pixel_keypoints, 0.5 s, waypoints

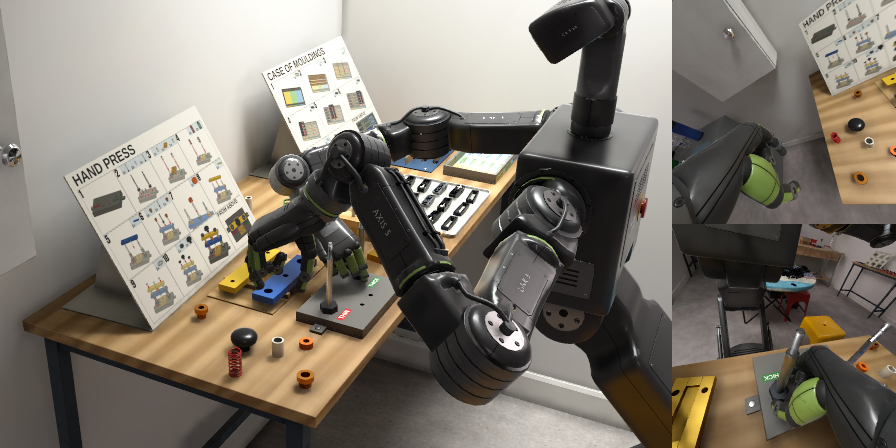R 41 89 1644, 35 74 58, 45 41 -79, 13, tips 14 27 124, 15 68 125, 6 43 74, -10 40 66, -21 39 60. L -78 80 1209, -2 90 44, 99 6 -8, 26, tips 15 -18 124, 15 -75 125, 6 -43 74, -10 -40 66, -22 -39 60. Base. Camera 828, 2 -90 -43

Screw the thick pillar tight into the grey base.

R500480530524564498519571505t503522493i503477493m500500495r500500495l501501495 L443468500459586500429583500t500501500i500500500m500500500r500500500l500500500 B500500500
